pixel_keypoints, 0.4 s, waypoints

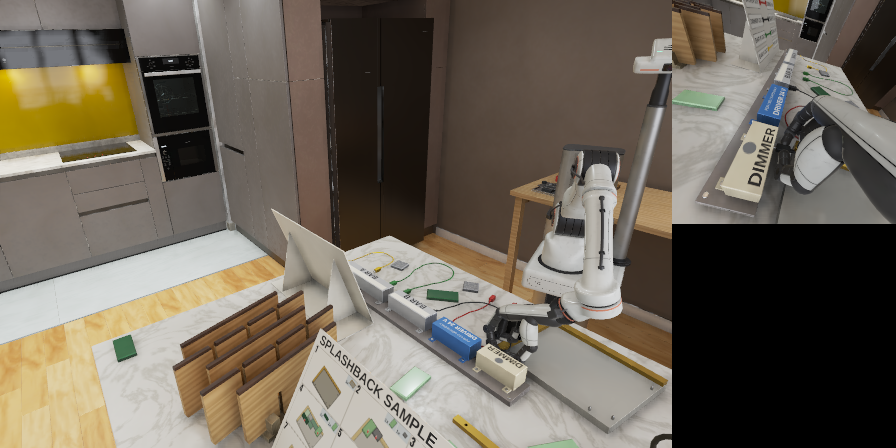R 432 348 1085, -30 92 25, -47 -37 80, 0, tips 21 51 154, 26 80 157, 9 64 89, -15 62 79, -32 59 72. Base. Camera 795, -4 -92 -40

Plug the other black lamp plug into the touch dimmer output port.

R679637496664700497658692497t506522489i504477486m500500500r500500500l500500500 B500500500
